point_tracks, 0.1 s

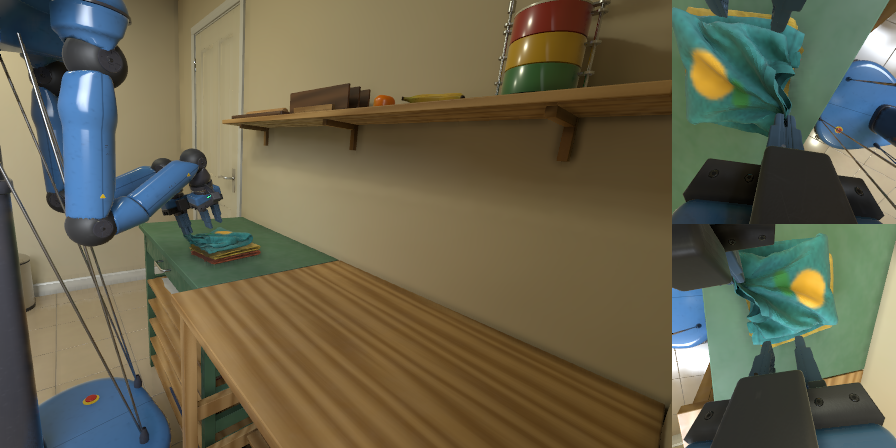R -421 -9 1074, 4 81 59, 55 -51 67, 30. L -531 24 1118, 22 94 27, -57 35 -74, 3. Base. Camera 397, 8 -98 -21
0: (202.3, 190.0, 1.004)
1: (206.4, 224.2, 1.058)
2: (218.1, 216.9, 1.091)
10: (174.0, 197.5, 1.085)
11: (183.3, 230.8, 1.110)
12: (189.2, 228.5, 1.127)
base: (0.000, 0.000, 0.000)

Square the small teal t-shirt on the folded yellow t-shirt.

0: (204.4, 193.5, 1.013)
1: (206.7, 227.8, 1.061)
2: (218.3, 220.9, 1.097)
10: (174.0, 197.5, 1.085)
11: (183.3, 230.8, 1.110)
12: (189.1, 228.5, 1.126)
